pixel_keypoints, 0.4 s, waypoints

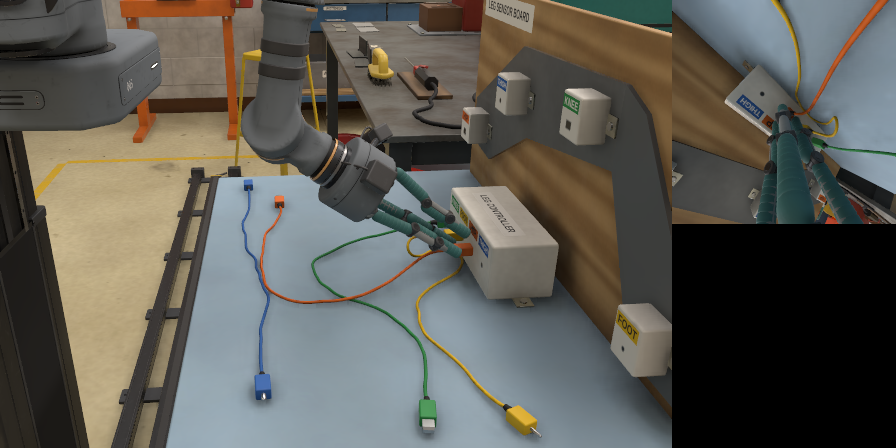R 166 22 960, 82 49 29, -56 78 28, 20. Base. Camera 460, 0 -91 -40

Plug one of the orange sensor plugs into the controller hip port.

R547459500626501498602545502 B500500500
